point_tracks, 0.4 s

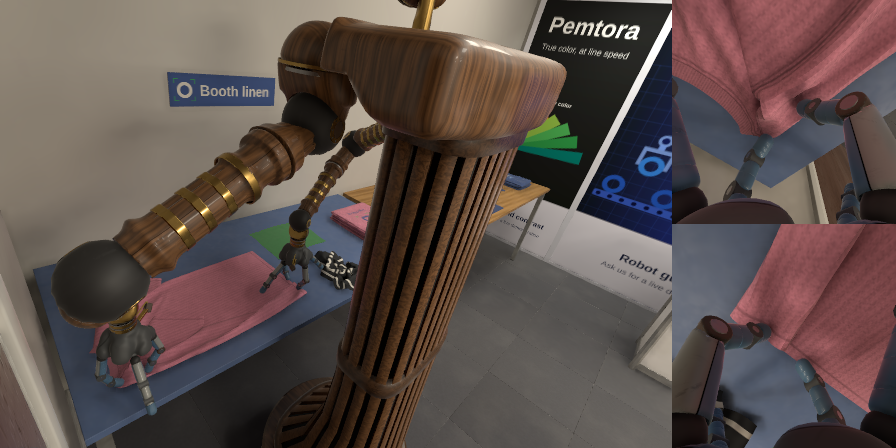R -173 233 1391, -14 87 47, -67 -43 60, 51, tips 0 -35 179, 146 0 157, 0 35 179, -146 0 157. L -555 411 938, -14 87 47, 72 -23 65, 49, tips 0 35 179, 146 0 157, 0 -34 179, -145 0 159. Base. Camera 1703, 14 -87 -47
0: (295.1, 255.7, 1.335)
1: (297.7, 284.8, 1.370)
2: (287.3, 275.6, 1.412)
3: (0.000, -0.035, 0.179)
4: (0.146, 0.000, 0.157)
5: (0.000, 0.035, 0.179)
6: (-0.146, 0.000, 0.157)
10: (126.4, 341.8, 0.882)
11: (146.4, 366.4, 0.960)
12: (118.5, 379.5, 0.915)
13: (0.000, 0.035, 0.179)
14: (0.146, 0.000, 0.157)
15: (0.000, -0.034, 0.179)
16: (-0.145, 0.000, 0.159)
base: (0.000, 0.000, 0.000)

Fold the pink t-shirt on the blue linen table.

0: (295.1, 253.3, 1.329)
1: (297.4, 282.2, 1.366)
2: (287.7, 273.6, 1.405)
3: (0.000, -0.031, 0.177)
4: (0.145, 0.000, 0.157)
5: (0.000, 0.029, 0.177)
6: (-0.145, 0.000, 0.158)
10: (125.9, 338.8, 0.877)
11: (143.9, 364.8, 0.952)
12: (120.3, 375.8, 0.914)
13: (0.000, 0.027, 0.176)
14: (0.144, 0.000, 0.160)
15: (0.000, -0.023, 0.174)
16: (-0.144, 0.000, 0.159)
